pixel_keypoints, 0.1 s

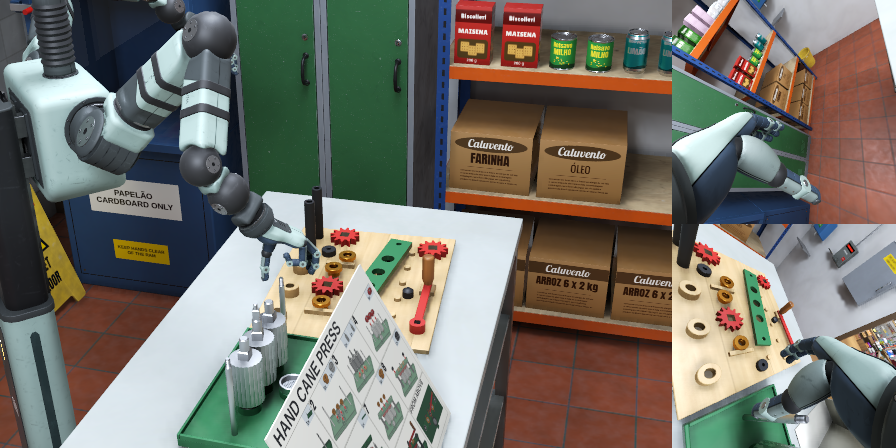R -85 84 1705, 2 88 47, 96 -16 24, 70, tips 12 -2 105, 20 80 105, 6 80 105, -8 34 56. L -293 -368 2350, 2 88 47, -87 25 -43, 81, tips 13 10 103, 18 -89 104, 3 -89 105, -11 -90 102. Base. Camera 1013, -3 -88 -47

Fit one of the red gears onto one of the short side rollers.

R457468530439564525482545533t500500500i500500500m500500500r500500500 L376205500 B500500500
